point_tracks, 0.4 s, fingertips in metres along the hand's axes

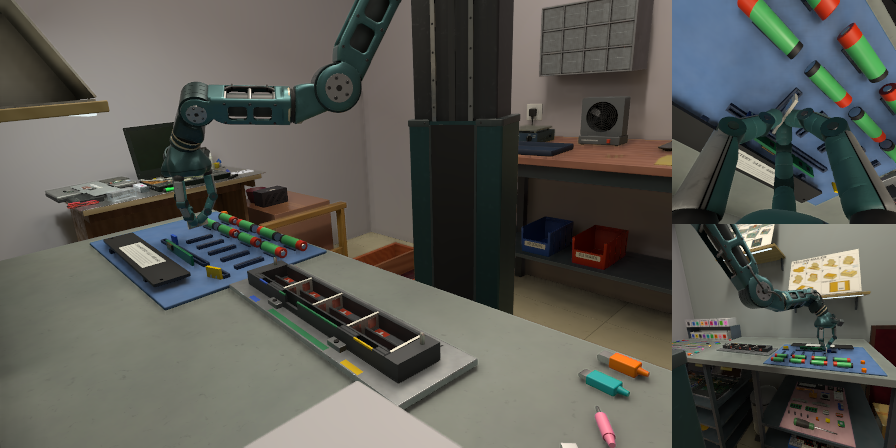R -298 -14 1000, 7 95 29, 78 13 -62, 3, tips 0 -11 153, 8 5 152, -8 4 153. Base. Camera 1161, -8 -95 -29
0: (184.6, 160.1, 0.965)
1: (190.9, 215.8, 1.007)
2: (197.3, 217.1, 0.993)
3 thumb: (0.000, -0.011, 0.153)
4 index: (0.008, 0.005, 0.152)
5 middle: (-0.008, 0.004, 0.153)
base: (0.000, 0.000, 0.000)

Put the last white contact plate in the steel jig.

0: (201.9, 150.2, 0.887)
1: (206.1, 211.4, 0.926)
2: (211.8, 212.9, 0.913)
3 thumb: (0.000, -0.002, 0.149)
4 index: (0.003, 0.001, 0.149)
5 middle: (-0.003, 0.000, 0.149)
